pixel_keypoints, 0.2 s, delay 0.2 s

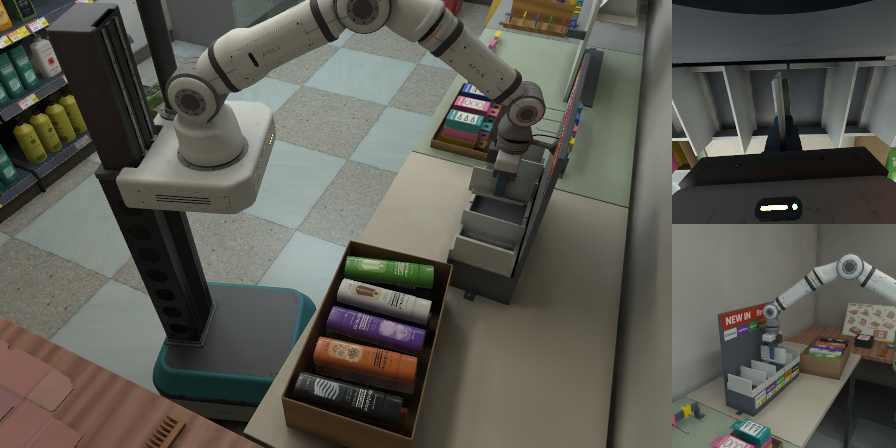R 372 -78 1162, 1 71 71, -37 66 -66, 3. Base. Camera 937, -1 -71 -71

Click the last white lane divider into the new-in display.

R675400504663459502661465506 B500500500
